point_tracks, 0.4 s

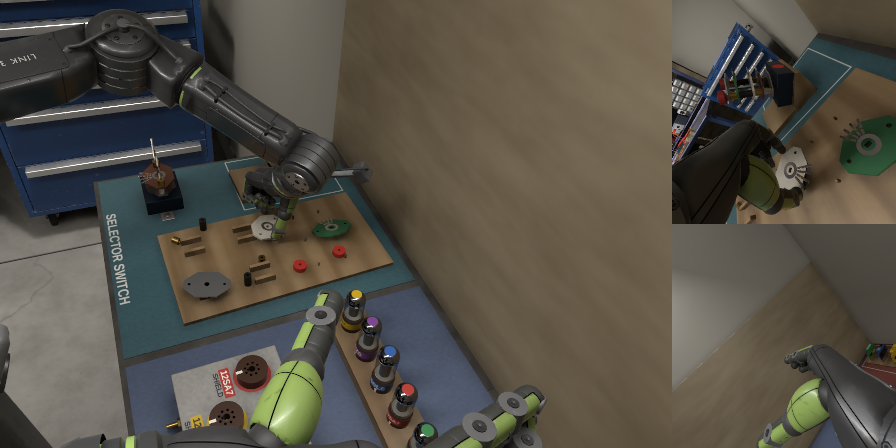R 44 72 291, 54 -43 72, 83 39 -39, 96, tips 15 -12 123, 21 106 124, 4 106 125, -13 107 122, -28 104 102. L -115 -7 941, -29 75 60, 35 66 -66, 33, tips 15 -13 124, 15 -80 125, 6 -43 74, -10 -40 66, -21 -39 60. Base. Camera 684, 9 -72 -69
0: (279.5, 548.9, 0.204)
1: (327.5, 306.9, 0.313)
2: (520.1, 412.6, 0.268)
3: (0.015, -0.012, 0.123)
4: (0.021, 0.106, 0.124)
5: (0.004, 0.106, 0.125)
6: (-0.013, 0.107, 0.122)
7: (-0.028, 0.104, 0.102)
10: (285.4, 163.0, 0.869)
11: (273.7, 229.2, 0.923)
12: (265.5, 209.2, 0.959)
13: (0.015, -0.013, 0.124)
14: (0.015, -0.080, 0.125)
15: (0.006, -0.043, 0.074)
16: (-0.010, -0.040, 0.066)
17: (-0.021, -0.039, 0.060)
base: (0.000, 0.000, 0.000)

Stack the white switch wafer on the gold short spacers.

0: (279.4, 549.4, 0.204)
1: (327.6, 307.3, 0.313)
2: (520.2, 413.0, 0.268)
10: (285.0, 164.0, 0.870)
11: (273.3, 230.1, 0.924)
12: (265.1, 210.1, 0.959)
13: (0.015, -0.014, 0.124)
15: (0.006, -0.044, 0.073)
